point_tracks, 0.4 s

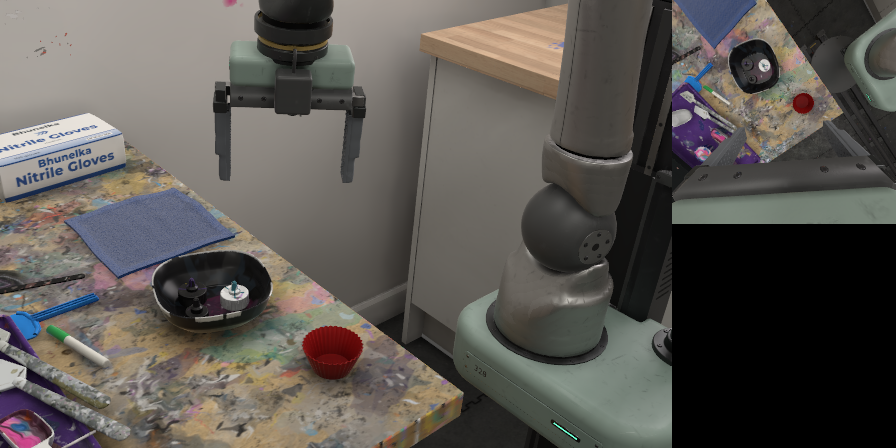R -49 -57 744, -8 83 55, 99 1 12, 110. Camera 577, 4 -87 -50
0: (291.4, 50.0, 0.679)
1: (219.6, 164.5, 0.736)
2: (350.6, 167.2, 0.752)

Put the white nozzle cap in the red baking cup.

0: (297.8, 84.0, 0.710)
1: (219.5, 184.4, 0.763)
2: (331.9, 181.0, 0.808)
